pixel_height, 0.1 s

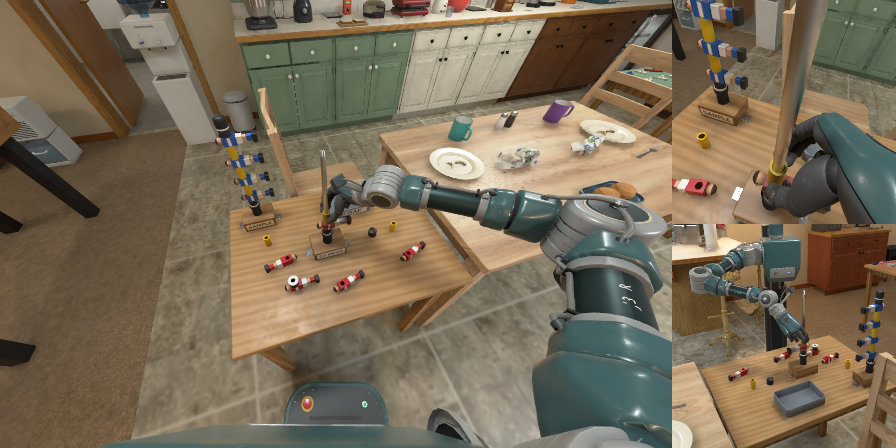R -25 486 423, -45 88 -14, -28 1 96, 27, tips 15 25 125, 24 68 125, 7 67 126, -10 40 66, -21 39 59. Base. Head 0 51. Camera 656, 0 78 62, 100 0 0

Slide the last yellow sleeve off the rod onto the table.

R327214169500500500491t500505500i500495500m500494500r500500500l499500500 B500500500 E500500
